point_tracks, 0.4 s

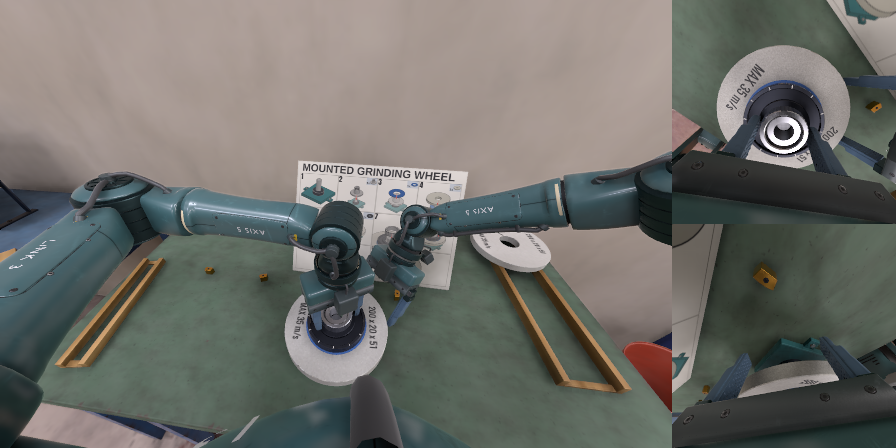R 86 176 515, -38 87 31, 60 49 -63, 96. L 2 170 429, -1 78 63, 93 -23 30, 65. Base. Camera 509, 0 -78 -62
0: (398.4, 257.5, 0.477)
1: (356.3, 284.3, 0.551)
2: (392.9, 320.8, 0.479)
10: (336.5, 272.7, 0.353)
11: (356.2, 305.9, 0.442)
12: (314.2, 321.7, 0.417)
base: (0.000, 0.000, 0.000)

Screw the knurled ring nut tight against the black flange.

0: (398.4, 257.3, 0.477)
1: (356.2, 284.1, 0.551)
2: (392.9, 320.7, 0.478)
10: (336.2, 272.5, 0.353)
11: (352.0, 307.1, 0.438)
12: (318.4, 319.9, 0.418)
